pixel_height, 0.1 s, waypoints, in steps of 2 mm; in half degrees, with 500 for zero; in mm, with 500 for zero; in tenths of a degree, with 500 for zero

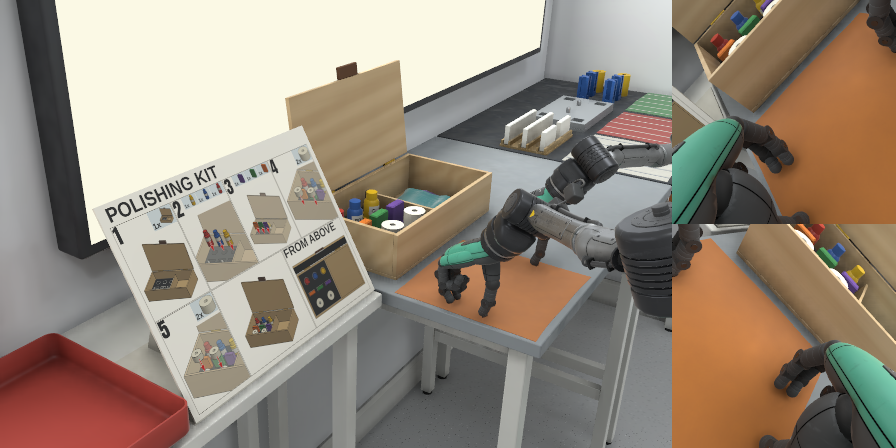R 331 624 1214, 0 100 0, -92 0 38, 45, tips 15 17 124, 24 77 125, 6 77 125, -10 41 66, -21 39 59. L 215 624 1053, -1 100 0, 66 1 -75, 46, tips 15 -16 124, 24 -77 125, 6 -77 125, -10 -40 66, -22 -39 59. Base. Camera 1439, 0 42 91, 100 0 0

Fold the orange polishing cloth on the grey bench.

R516256406500500500498t501503500i500498500m500498500r500500500l500500500 L467301406501500500497t500497500i500503500m500502500r500500500l500500500 B500500500
